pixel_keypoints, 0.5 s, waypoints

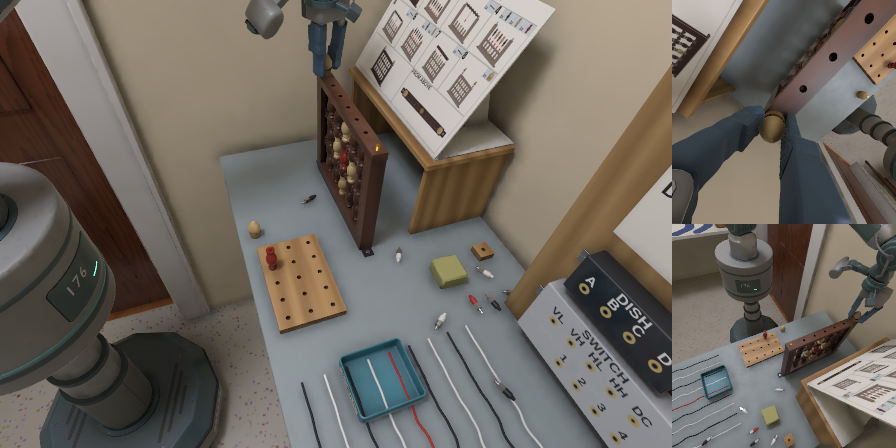R -33 -345 847, -4 67 74, -71 50 -50, 26. Camera 690, 4 -67 -74

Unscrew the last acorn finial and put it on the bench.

R492182498489266492492272503
